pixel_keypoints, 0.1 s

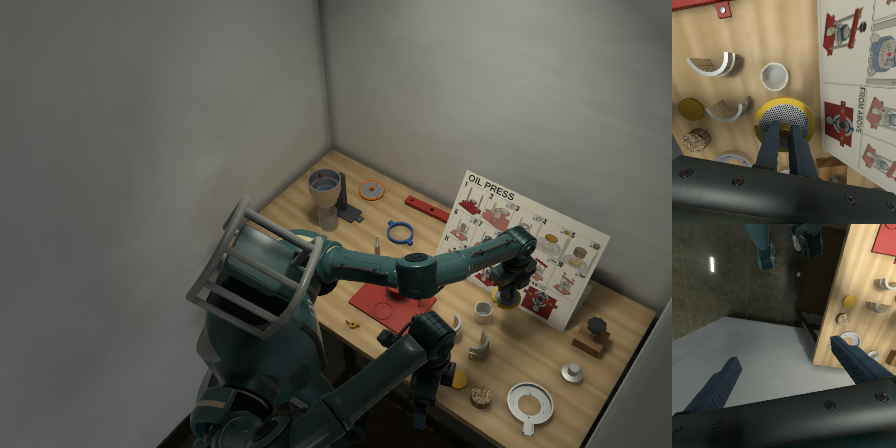R 169 318 1182, 6 66 75, 30 -73 62, 110. L 446 181 1639, 7 67 74, 87 -41 28, 13. Base. Camera 2307, -6 -66 -75

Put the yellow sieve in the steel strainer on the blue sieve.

R592704500581799500596707500 L663545506660585505654592506 B500500500
